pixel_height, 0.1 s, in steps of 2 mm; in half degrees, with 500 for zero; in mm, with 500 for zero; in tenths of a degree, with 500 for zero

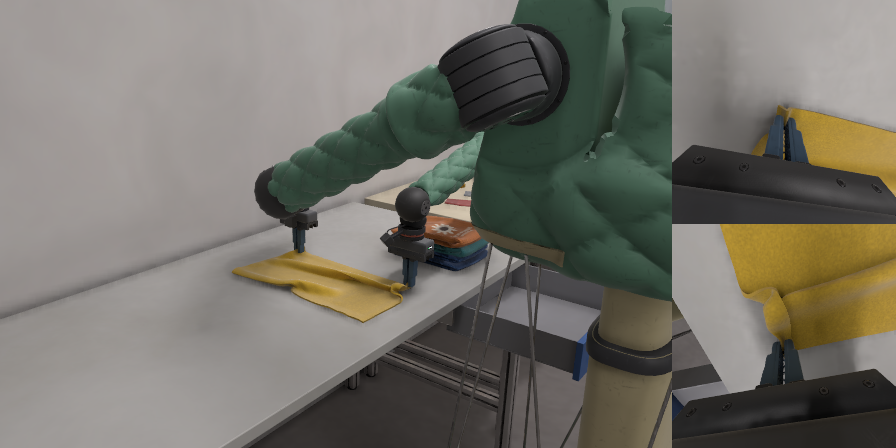R 193 648 1527, 0 100 0, -77 0 64, 4. L -108 649 1777, 0 100 1, 77 0 -64, 4. Base. Camera 1473, 0 31 95, 100 0 0

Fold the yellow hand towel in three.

R409281411500500500499 L299248410500500500499 B500500500
